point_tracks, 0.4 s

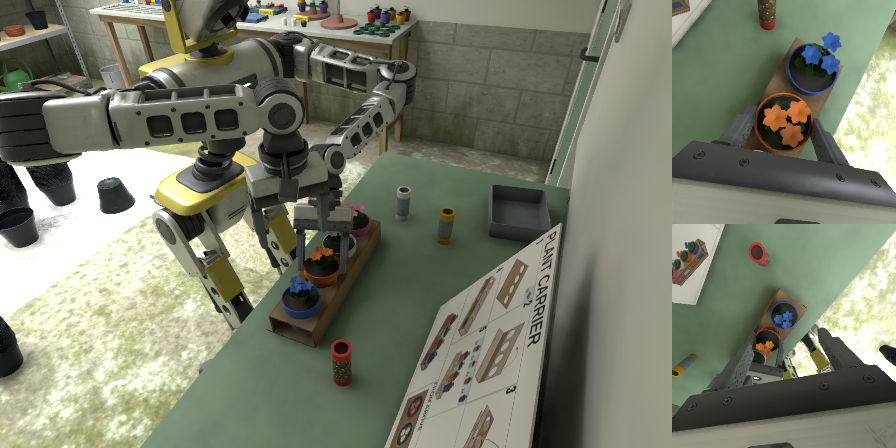R -68 11 682, 3 78 62, -93 26 -27, 89. L -28 83 849, -4 99 11, -99 -6 13, 72. Base. Camera 664, -3 -79 -62
0: (284.6, 164.6, 0.608)
1: (324.4, 221.3, 0.697)
2: (259.3, 239.0, 0.667)
10: (323.2, 204.6, 0.836)
11: (298.2, 263.3, 0.855)
12: (343.9, 266.5, 0.844)
base: (0.000, 0.000, 0.000)

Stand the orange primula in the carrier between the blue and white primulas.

10: (323.4, 207.5, 0.840)
11: (294.4, 265.5, 0.861)
12: (348.2, 269.3, 0.847)
